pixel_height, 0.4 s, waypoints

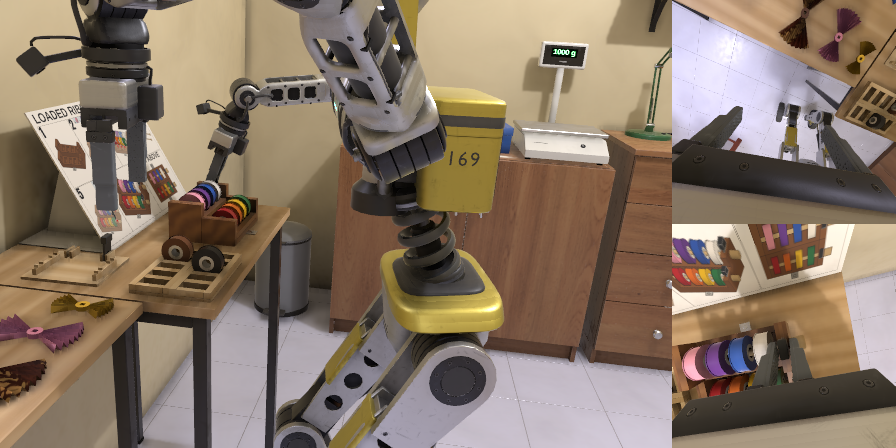R -266 357 1380, -35 94 4, 13 0 99, 17. L -232 189 671, 0 100 0, -4 0 100, 110. Base. Camera 458, 2 31 95, 100 -6 0

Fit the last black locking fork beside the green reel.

R208159142499505499499 B500500500
